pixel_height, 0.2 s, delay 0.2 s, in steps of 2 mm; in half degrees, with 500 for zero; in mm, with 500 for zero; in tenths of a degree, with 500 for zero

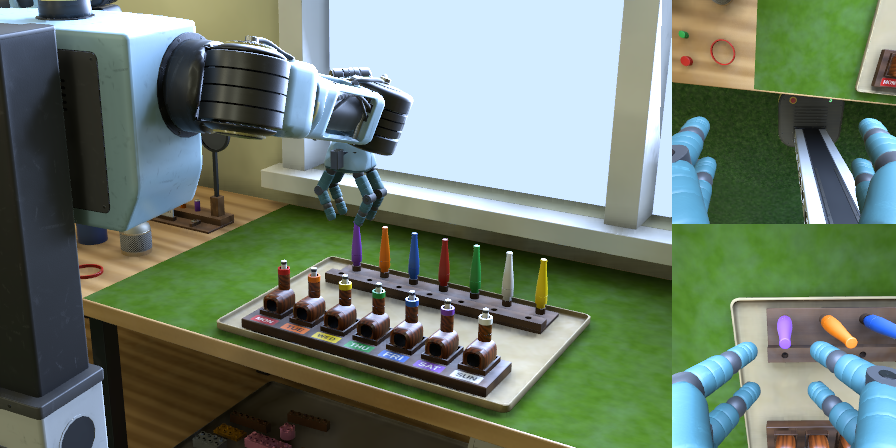R 22 534 1586, 0 100 0, 84 0 -54, 40, tips 19 -28 131, 19 28 131, -19 28 131, -19 -28 131. L -361 352 1480, 0 100 0, 89 0 -46, 112, tips 19 66 131, 19 -66 131, -19 -66 131, -19 66 131. Base. Camera 1439, 0 33 94, 100 1 0

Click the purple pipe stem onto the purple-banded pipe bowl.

R350218447500500500486t500512500i500488500m500489500r500511500 L108126543 B500500500
